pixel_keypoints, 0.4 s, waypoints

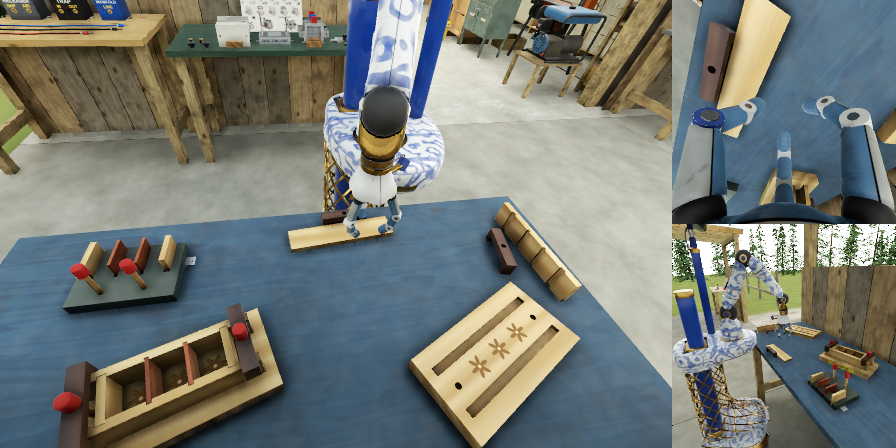R 67 0 647, -4 69 72, 23 71 -67, 50, tips 0 -33 146, 28 17 147, -28 17 147. Base. Camera 570, 4 -69 -72

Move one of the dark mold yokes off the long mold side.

R537429502525478505536515498t500500500i500500500m500500500 B453520500
